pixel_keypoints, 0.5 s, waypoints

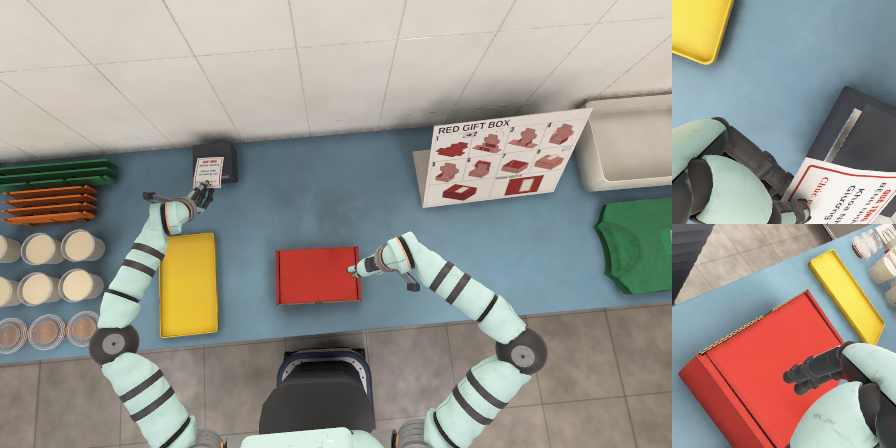R 93 119 1018, 19 14 97, -96 22 15, 81, tips 13 -10 103, 18 89 104, 3 90 105. L -361 -108 1083, 27 -82 50, -3 -53 -85, 0, tips 13 -34 104, 17 -42 105, 3 -44 105. Base. Camera 1990, 0 -21 -98

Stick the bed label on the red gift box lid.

R529564500552561500517572499t500500500i500500500m500500500 L389547476406487474408495481t502490497i500507498m500502499 B500500500
